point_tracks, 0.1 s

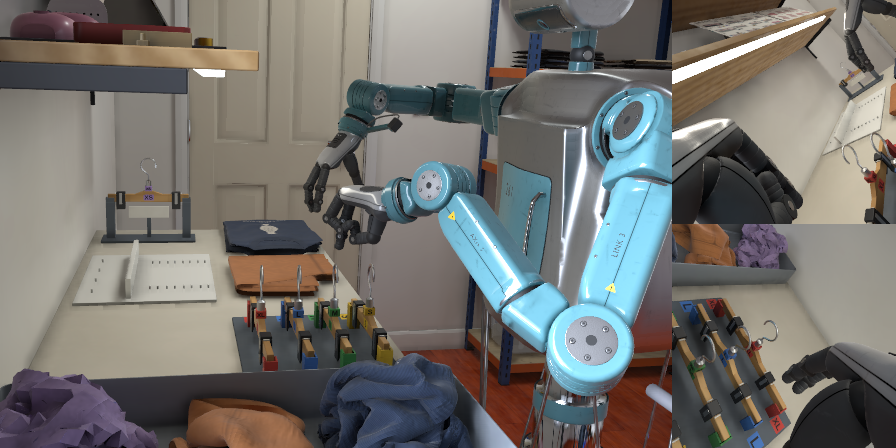R 5 -49 1509, 9 95 28, -82 23 -52, 96, tips 15 -12 123, 24 106 124, 6 106 126. L 6 30 1145, -42 76 50, 64 64 -43, 0, tips 21 -45 80, 17 -47 124, 6 -43 75. Base. Camera 548, 4 -98 -21
0: (332.6, 141.2, 1.474)
1: (360.4, 193.1, 1.539)
2: (313.9, 205.0, 1.478)
3: (0.015, -0.012, 0.123)
4: (0.024, 0.106, 0.124)
5: (0.006, 0.106, 0.126)
10: (373.4, 181.7, 1.085)
11: (343.3, 246.6, 1.141)
12: (335.0, 238.3, 1.149)
13: (0.021, -0.045, 0.080)
14: (0.017, -0.047, 0.124)
15: (0.006, -0.043, 0.075)
base: (0.000, 0.000, 0.000)

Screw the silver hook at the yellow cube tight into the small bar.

done
